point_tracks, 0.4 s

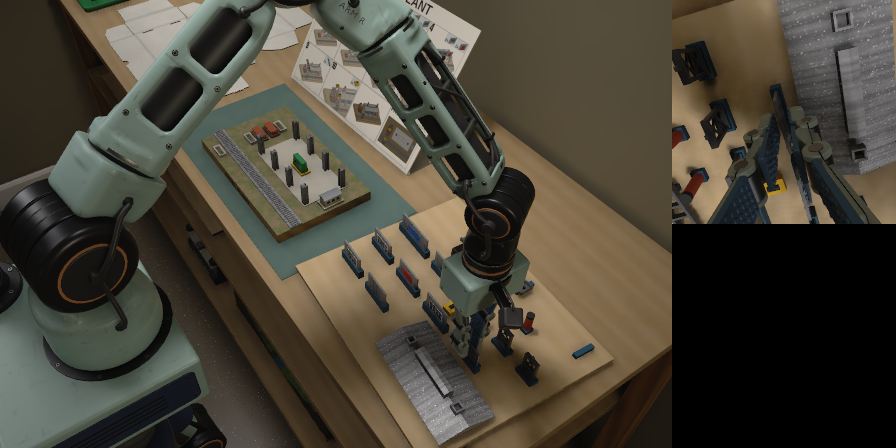R 193 170 951, 2 69 73, -88 36 -32, 12. Base. Camera 871, -2 -68 -73
0: (479.0, 289.0, 0.864)
1: (476.3, 334.7, 0.957)
2: (458.2, 343.9, 0.946)
base: (0.000, 0.000, 0.000)

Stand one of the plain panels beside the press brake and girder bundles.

0: (478.7, 289.9, 0.864)
1: (472.9, 337.2, 0.954)
2: (461.4, 342.9, 0.948)
